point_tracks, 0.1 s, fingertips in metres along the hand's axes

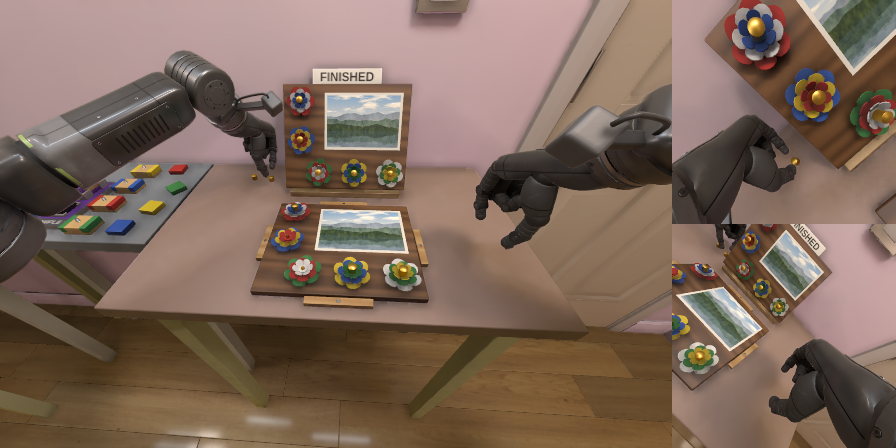R 220 1 334, 2 73 68, -19 -67 72, 25, tips 15 19 124, 15 75 126, 6 43 74, -10 40 66, -21 39 60. L -158 -131 561, 1 73 68, -24 67 -71, 8, tips 15 -30 124, 16 -64 125, 6 -43 74, -10 -40 66, -21 -39 60. Base. Head 3 26. Camera 1171, -2 -73 -68
0: (543.4, 140.1, 0.252)
1: (504.9, 235.0, 0.318)
2: (483.2, 213.0, 0.350)
3 thumb: (0.015, 0.019, 0.124)
4 index: (0.015, 0.075, 0.126)
5 middle: (0.006, 0.043, 0.074)
6 ring: (-0.010, 0.040, 0.066)
7 little: (-0.021, 0.039, 0.060)
10: (254.9, 113.1, 0.479)
11: (264.7, 169.9, 0.551)
12: (270.0, 163.7, 0.571)
13 thumb: (0.015, -0.030, 0.124)
14 index: (0.016, -0.064, 0.125)
15 middle: (0.006, -0.043, 0.074)
16 ring: (-0.010, -0.040, 0.066)
17 little: (-0.021, -0.039, 0.060)
base: (0.000, 0.000, 0.000)
head: (0.051, 0.449)

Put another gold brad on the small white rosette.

0: (543.6, 140.3, 0.252)
1: (505.0, 235.0, 0.318)
2: (483.4, 213.1, 0.350)
5 middle: (0.006, 0.043, 0.073)
6 ring: (-0.010, 0.041, 0.066)
10: (255.4, 114.4, 0.480)
11: (265.1, 170.7, 0.552)
12: (270.4, 164.5, 0.572)
14 index: (0.015, -0.063, 0.125)
15 middle: (0.006, -0.043, 0.075)
16 ring: (-0.011, -0.040, 0.066)
17 little: (-0.021, -0.039, 0.059)
head: (0.053, 0.449)
